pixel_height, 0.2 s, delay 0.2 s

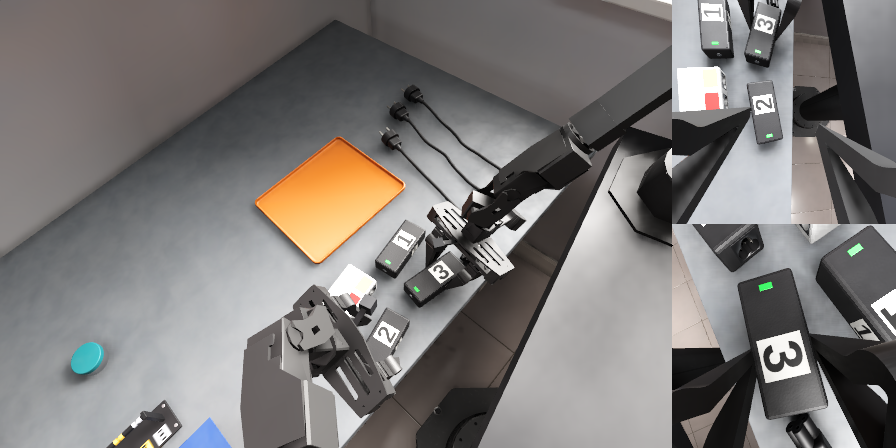R 101 640 268, -40 89 -23, -54 -2 84, 45. L -13 524 127, 41 88 22, 54 -4 -84, 61. Camera 660, -11 85 51, 99 13 0

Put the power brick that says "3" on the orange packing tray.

R444267053499499498490 L376341136500500500500
